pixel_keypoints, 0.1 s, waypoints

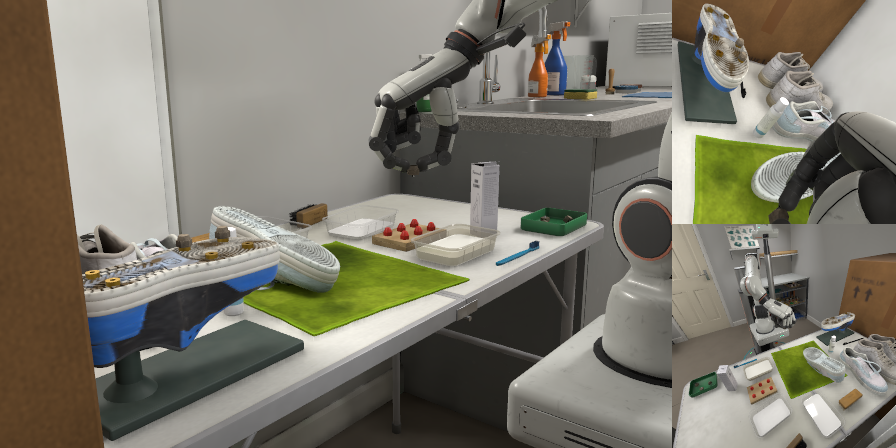R 118 -81 1027, -1 97 23, -99 2 -11, 2, tips 24 49 155, 26 81 157, 9 64 90, -15 61 79, -31 60 72. Base. Camera 1072, -3 -97 -24

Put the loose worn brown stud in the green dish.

R635298611638403606628402614t501507497i501494497m500500500r500500500l501500500 B500501500
